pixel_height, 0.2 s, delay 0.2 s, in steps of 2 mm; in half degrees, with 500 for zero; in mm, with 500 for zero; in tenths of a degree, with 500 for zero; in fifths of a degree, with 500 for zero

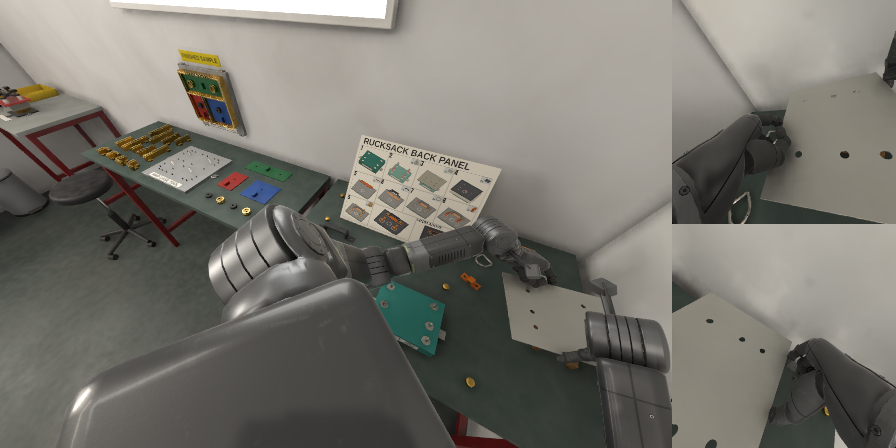R 530 550 90, 4 99 11, 93 0 -36, 51, tips 13 3 124, 15 93 126, 7 44 74, -10 40 66, -22 39 59. L 508 566 282, 22 95 -24, -97 19 -13, 0, tips 33 -78 94, 29 -110 121, 5 -40 64, -10 -37 59, -22 -38 54. Base. Head 67 48. Camera 1474, 0 74 67, 100 0 0

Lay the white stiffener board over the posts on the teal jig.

R589365462501500500499t502500500i500500500m500500498r500500499l500500499 L524286453500502500500t500499500i504504501r500500500l500500500 B472515500
